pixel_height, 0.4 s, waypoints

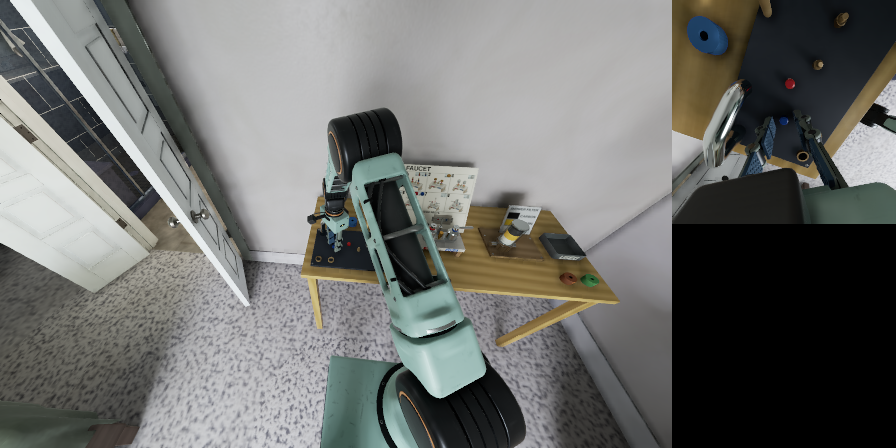R -7 714 536, -1 100 0, 56 1 -83, 34. Base. Camera 739, 0 75 67, 100 0 0

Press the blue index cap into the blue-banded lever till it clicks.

R333242025500500500472
